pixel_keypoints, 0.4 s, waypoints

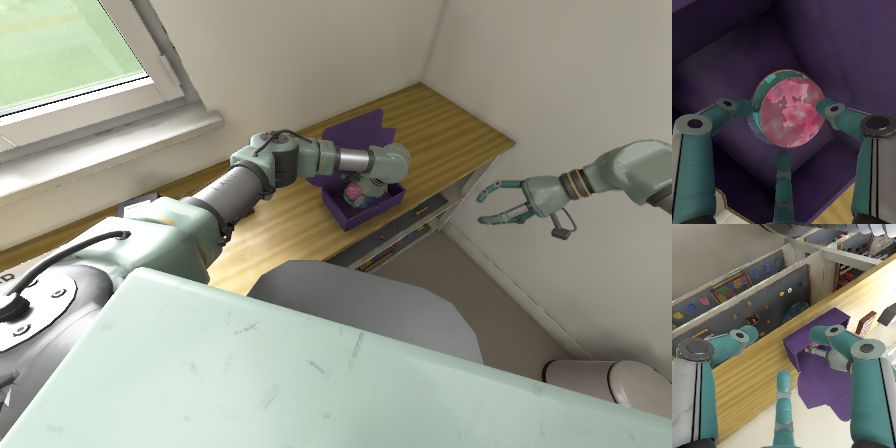R 394 -29 581, -56 31 77, -78 -51 -37, 62, tips 0 -39 147, 34 20 146, -34 19 146. L 90 -109 776, -20 16 97, -47 -88 5, 76, tips 0 46 147, 40 -23 147, -40 -23 146. Base. Head 15 59. Camera 665, 0 -51 -86

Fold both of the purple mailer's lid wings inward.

R709454500659495502640468498t500500500i500500500m500500500 L543408390t500500499i500500500m500500500 B500500500 E499500
